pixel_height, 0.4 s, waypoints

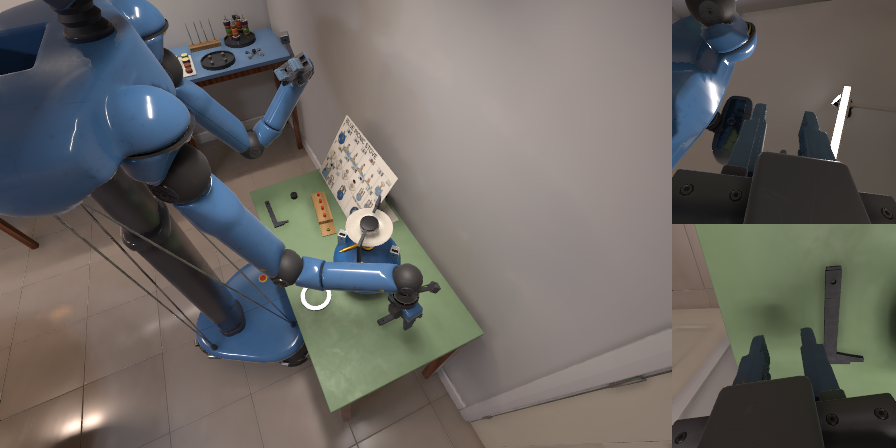R 165 930 321, 7 99 -12, -49 14 86, 32. L -147 407 804, -8 -44 -90, 88 -45 14, 33. Base. Camera 1046, -3 80 59, 100 4 0

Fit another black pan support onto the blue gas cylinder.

R393311045513510511500 L285069639 B500500500
